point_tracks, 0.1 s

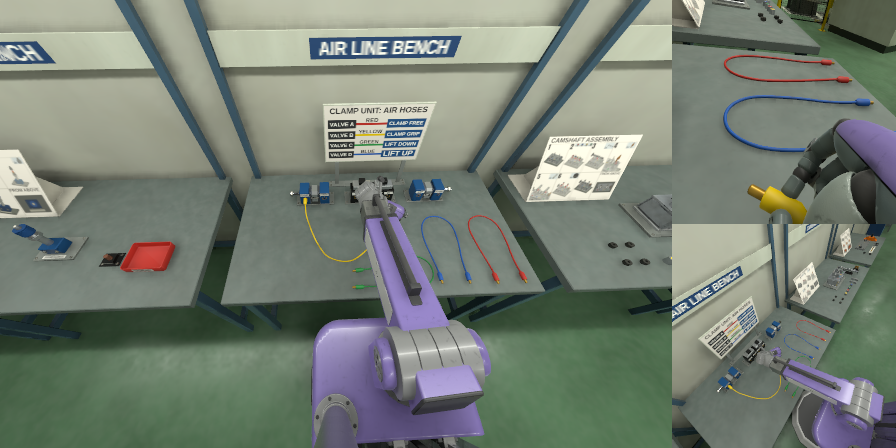R 260 -42 977, 23 20 95, 86 41 -29, 0, tips 17 36 105, 19 58 103, 7 32 72, -8 28 65, -17 31 57. Base. Camera 855, 0 -57 -82
0: (395.3, 205.8, 0.862)
1: (392.5, 212.4, 0.980)
2: (396.8, 214.2, 0.974)
3: (0.017, 0.036, 0.105)
4: (0.019, 0.058, 0.103)
5: (0.007, 0.032, 0.072)
6: (-0.008, 0.028, 0.065)
7: (-0.017, 0.031, 0.057)
base: (0.000, 0.000, 0.000)

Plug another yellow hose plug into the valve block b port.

0: (385.4, 201.7, 0.877)
1: (380.0, 207.8, 0.996)
2: (384.5, 208.7, 0.993)
3: (0.022, 0.063, 0.080)
4: (0.025, 0.034, 0.081)
5: (0.007, 0.032, 0.071)
6: (-0.008, 0.029, 0.064)
7: (-0.016, 0.031, 0.057)
